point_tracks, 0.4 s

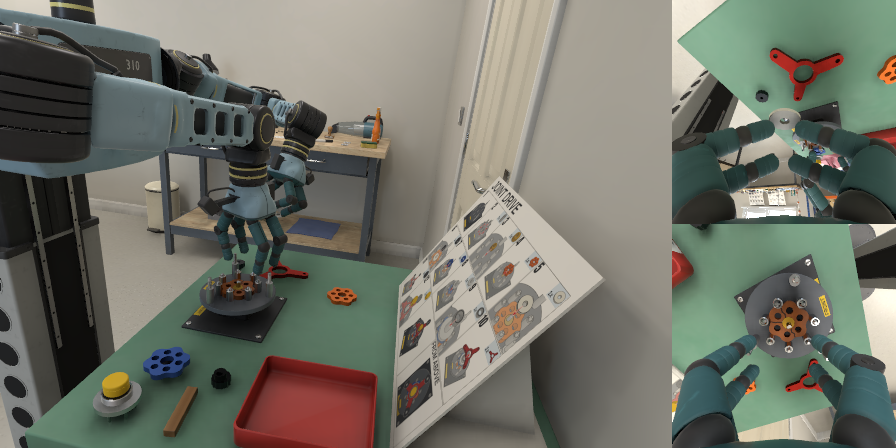R -148 56 670, -6 92 38, -81 -27 53, 56, tips 19 -36 131, 19 36 131, -19 37 131, -19 -36 131. L -140 -18 826, -35 93 -7, 80 26 -53, 17, tips 19 17 109, 19 -16 109, -19 -12 107, -19 12 107. Base. Camera 403, 9 -94 -34
0: (247.9, 188.8, 0.625)
1: (265.4, 262.1, 0.650)
2: (234.9, 248.5, 0.690)
3: (0.019, -0.036, 0.131)
4: (0.019, 0.036, 0.131)
5: (-0.019, 0.037, 0.131)
6: (-0.019, -0.036, 0.131)
10: (289.5, 162.6, 0.834)
11: (275.6, 216.7, 0.816)
12: (263.4, 212.4, 0.835)
13: (0.019, 0.017, 0.109)
14: (0.019, -0.016, 0.109)
15: (-0.019, -0.012, 0.107)
16: (-0.019, 0.012, 0.107)
base: (0.000, 0.000, 0.000)

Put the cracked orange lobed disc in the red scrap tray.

0: (250.9, 199.3, 0.644)
1: (265.0, 271.5, 0.664)
2: (236.8, 257.1, 0.707)
4: (0.019, 0.037, 0.131)
6: (-0.019, -0.037, 0.131)
10: (292.5, 163.3, 0.857)
11: (276.4, 215.0, 0.844)
12: (269.4, 212.5, 0.856)
13: (0.019, 0.014, 0.108)
14: (0.019, -0.013, 0.107)
15: (-0.019, -0.013, 0.107)
16: (-0.019, 0.013, 0.108)
